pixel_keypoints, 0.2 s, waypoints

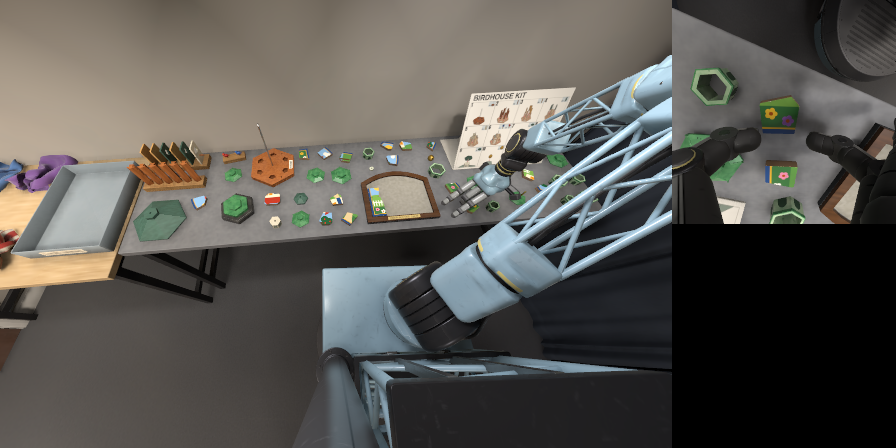R 549 -96 900, -4 47 88, -91 35 -23, 49, tips 0 -38 159, 30 124 157, 0 35 161, -30 125 156. Base. Head -2 63. Camera 803, 0 -45 -89

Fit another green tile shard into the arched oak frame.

R654434501643458502628467499t500501500i500500500m500500500r500501500 B500500500 E501500
